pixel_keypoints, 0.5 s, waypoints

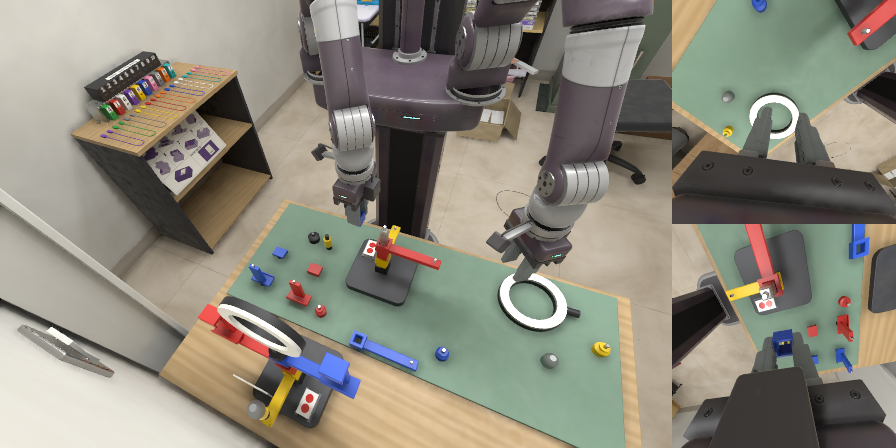R 47 -21 690, 9 59 80, -49 73 -48, 24. L 346 80 610, 10 62 78, -19 -75 63, 32. Base. Camera 765, -11 -62 -78

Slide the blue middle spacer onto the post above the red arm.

R548428469549484463546495477 L703503500671544500685578500 B500500500
